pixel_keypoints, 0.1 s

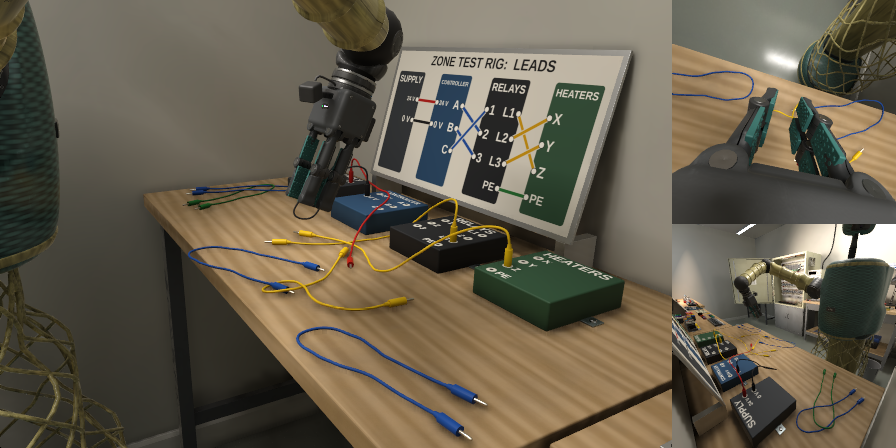R -35 -46 820, -36 93 9, -49 -27 83, 28. Base. Camera 1230, 0 -95 -30

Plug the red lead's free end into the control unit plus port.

R507301490482426501473415506 B500500500
